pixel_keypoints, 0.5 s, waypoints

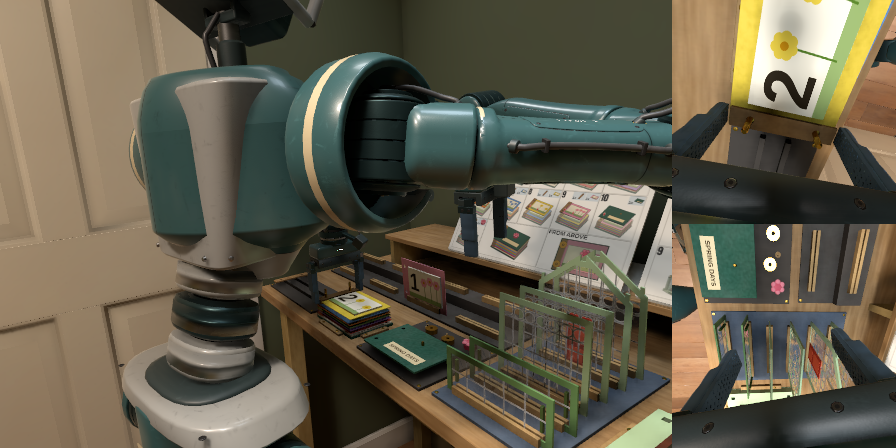R 252 26 725, 13 96 26, 70 -27 66, 94. L 5 159 1023, 8 98 21, -86 17 -49, 110. Base. Camera 409, -7 -98 -20

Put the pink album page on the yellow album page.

R645416500 L501490477489572487521559468 B500500500
